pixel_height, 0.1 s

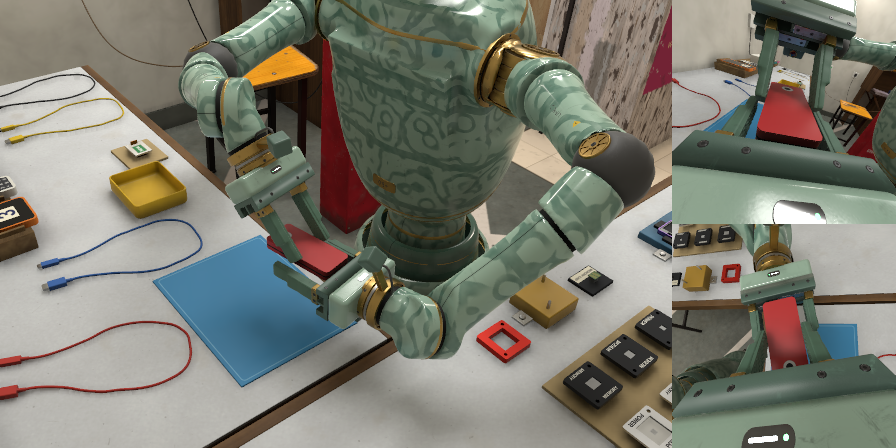R -23 577 725, 52 75 -41, -63 1 -78, 47. L -29 606 731, -78 0 63, 63 -2 78, 70. Base. Camera 717, 2 60 80, 100 -3 0

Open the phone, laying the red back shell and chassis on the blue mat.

R306242141500500500490 L302255112500500500460 B500500500
